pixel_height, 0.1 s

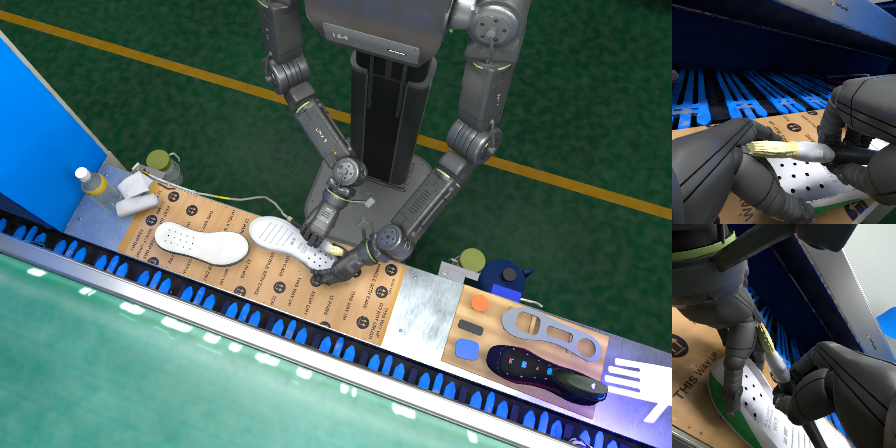R -74 1193 409, -32 91 -25, -41 -37 -83, 0, tips 12 37 102, 16 44 104, 4 41 104, -10 37 101, -23 44 92. L -58 1226 376, -66 64 39, 51 1 86, 67, tips 14 0 105, 18 -78 106, 3 -80 106, -10 -81 102, -23 -79 90. Base. Camera 1252, -2 93 36, 100 2 0

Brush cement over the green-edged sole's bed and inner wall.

R314238058500494500500t502515493i501488496m500497499r500499500l501499500 L322259025501500500485t499488500i500506500m500504500r500502500l497501500
